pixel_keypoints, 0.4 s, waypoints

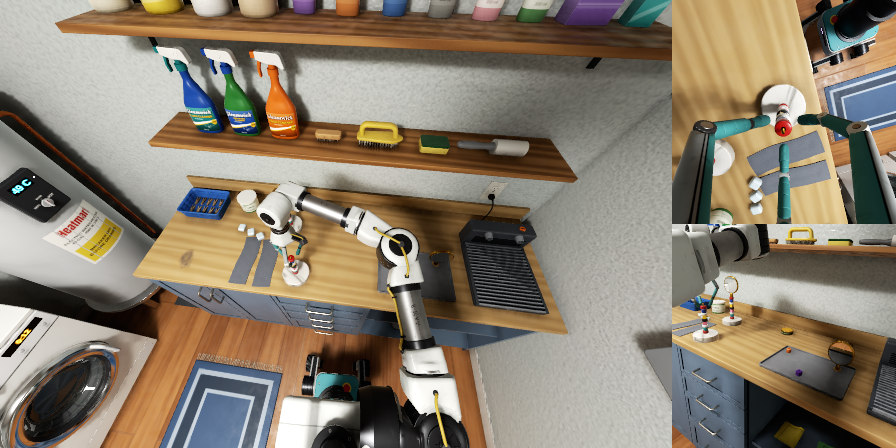R -177 129 876, 0 58 81, -82 46 -34, 46, tips 0 -29 199, 25 14 199, -25 15 199. Camera 965, 0 -58 -82

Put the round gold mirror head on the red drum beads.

R468514476476532480467546478t500500500i499500500m501500500
